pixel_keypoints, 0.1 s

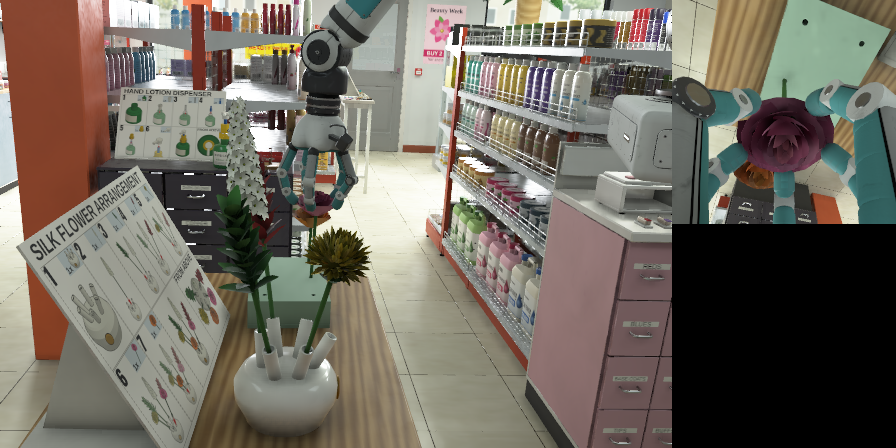R -34 -48 1113, -8 95 30, -86 -21 46, 62, tips 0 -41 146, 37 -12 147, 23 32 147, -21 29 147, -37 -12 147. Base. Camera 467, 4 -96 -28

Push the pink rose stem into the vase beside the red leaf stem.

R485359500495465504465454496t500507499i490503497m494492497r504494497l509503497 B500500500
